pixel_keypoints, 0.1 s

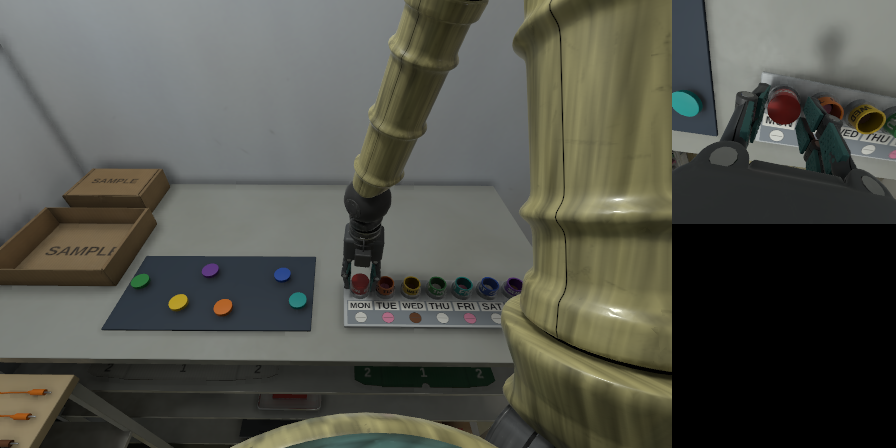R 58 125 715, 0 74 67, 99 8 -8, 46. Base. Head -24 42. Camera 638, 0 -74 -67

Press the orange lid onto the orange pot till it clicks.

R526516482508570484536574484 B500500500 E501500
